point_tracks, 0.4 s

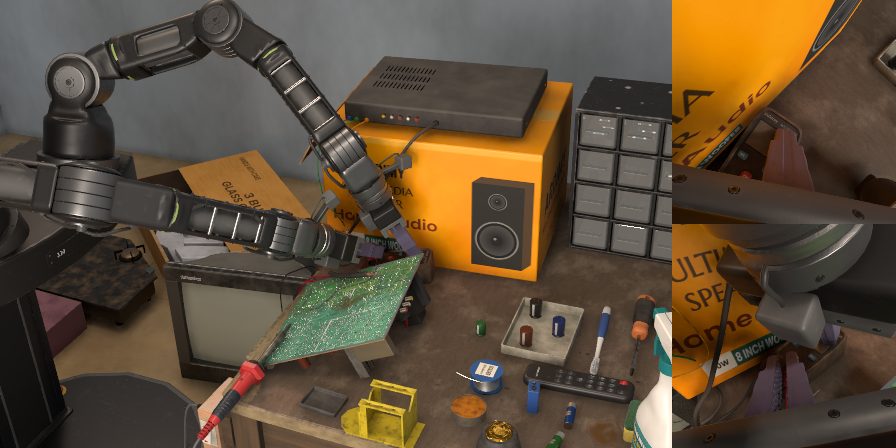R 71 50 1863, 66 14 74, 71 22 -67, 9. L 150 58 1854, 52 72 47, 16 46 -88, 0. Camera 1785, -6 -86 -51
0: (330.6, 241.3, 1.774)
1: (367.1, 247.3, 1.872)
2: (378.2, 251.0, 1.853)
10: (382.8, 207.9, 1.798)
11: (415.8, 256.4, 1.845)
12: (413.4, 251.3, 1.863)

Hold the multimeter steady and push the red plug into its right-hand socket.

0: (331.6, 246.4, 1.779)
1: (369.6, 252.7, 1.874)
2: (377.4, 255.3, 1.860)
10: (383.1, 210.5, 1.801)
11: (415.8, 259.0, 1.848)
12: (413.4, 253.9, 1.866)
